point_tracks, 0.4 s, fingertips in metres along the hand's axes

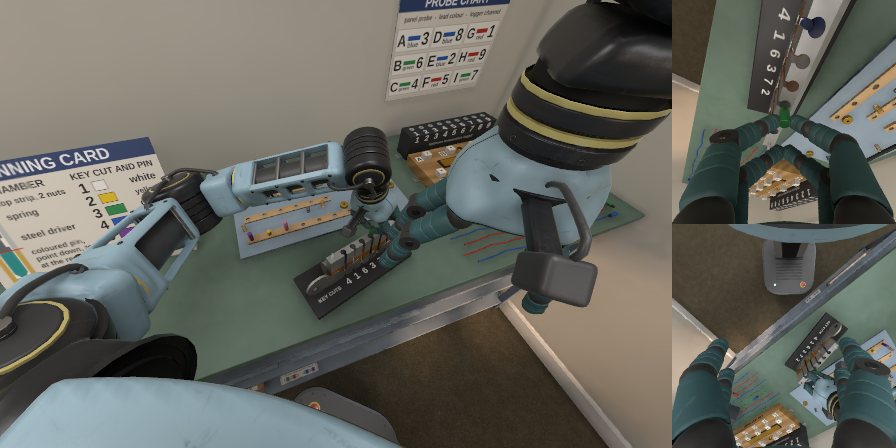R 120 38 238, 0 64 77, -94 -27 22, 112, tips 19 -66 131, 19 66 131, -19 66 131, -19 -66 131. L 91 -6 547, 21 39 90, -79 -47 39, 7, tips 18 12 130, 19 -11 130, -19 -6 128, -19 5 128. Base. Head 20 50. Camera 573, 0 -64 -77
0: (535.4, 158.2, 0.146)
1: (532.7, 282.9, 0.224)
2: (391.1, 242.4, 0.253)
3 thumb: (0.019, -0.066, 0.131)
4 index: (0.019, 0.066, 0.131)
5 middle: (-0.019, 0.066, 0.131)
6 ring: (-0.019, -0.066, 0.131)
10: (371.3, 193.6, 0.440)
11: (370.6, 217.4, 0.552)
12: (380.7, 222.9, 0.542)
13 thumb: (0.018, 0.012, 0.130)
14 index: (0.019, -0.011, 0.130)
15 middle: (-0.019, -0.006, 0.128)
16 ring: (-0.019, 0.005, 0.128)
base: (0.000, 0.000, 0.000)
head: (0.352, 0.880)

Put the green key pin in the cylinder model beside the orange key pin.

0: (535.1, 158.3, 0.146)
1: (532.5, 282.8, 0.224)
2: (390.9, 242.3, 0.253)
10: (369.8, 198.4, 0.448)
11: (370.6, 221.6, 0.560)
12: (378.1, 225.7, 0.552)
13 thumb: (0.018, 0.003, 0.126)
14 index: (0.019, 0.003, 0.125)
15 middle: (-0.019, 0.003, 0.124)
16 ring: (-0.019, -0.003, 0.124)
